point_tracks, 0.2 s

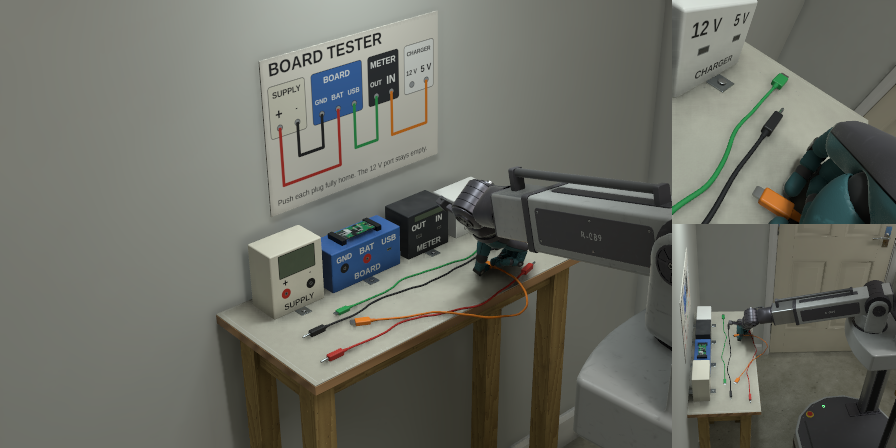R 302 89 2082, -10 82 56, 76 -30 58, 5, tips 18 30 104, 18 64 104, 7 36 86, -9 32 79, -19 32 70. Base. Camera 1041, -4 -89 -46
0: (502.6, 217.9, 2.015)
1: (486.5, 271.1, 2.075)
2: (495.4, 266.9, 2.089)
3: (0.018, 0.030, 0.104)
4: (0.018, 0.064, 0.104)
5: (0.007, 0.036, 0.086)
6: (-0.009, 0.032, 0.079)
7: (-0.019, 0.032, 0.070)
base: (0.000, 0.000, 0.000)

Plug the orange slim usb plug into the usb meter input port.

0: (502.3, 218.7, 2.015)
1: (484.3, 272.8, 2.072)
2: (496.8, 267.0, 2.092)
3: (0.017, 0.023, 0.105)
4: (0.016, 0.076, 0.106)
6: (-0.009, 0.031, 0.078)
7: (-0.018, 0.032, 0.071)
